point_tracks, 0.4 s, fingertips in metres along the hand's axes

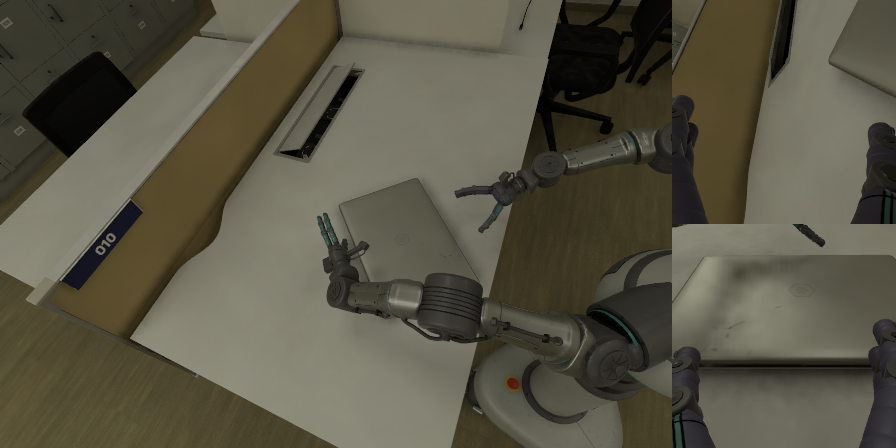R 293 -30 810, -85 48 20, -34 -80 50, 83, tips 0 -50 96, 8 49 97, -8 49 97. L -4 15 836, -15 -71 69, 50 55 67, 83, tips 0 50 96, 8 -49 97, -8 -50 97. Camera 1577, -15 -54 -83
0: (522.4, 181.5, 0.786)
1: (482.5, 228.5, 0.785)
2: (458.0, 191.4, 0.836)
3 thumb: (0.000, -0.050, 0.096)
4 index: (0.008, 0.049, 0.097)
5 middle: (-0.008, 0.049, 0.097)
10: (342.0, 272.5, 0.753)
11: (344.3, 241.7, 0.871)
12: (321.3, 216.9, 0.802)
13 thumb: (0.000, 0.050, 0.096)
14 index: (0.008, -0.049, 0.097)
15 middle: (-0.008, -0.050, 0.097)

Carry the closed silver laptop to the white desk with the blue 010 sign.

0: (511.0, 194.9, 0.823)
1: (471.1, 238.6, 0.823)
2: (449.7, 201.8, 0.874)
10: (348.8, 288.8, 0.729)
11: (350.3, 254.9, 0.847)
12: (327.1, 230.5, 0.778)
13 thumb: (0.000, 0.051, 0.096)
15 middle: (-0.008, -0.049, 0.097)
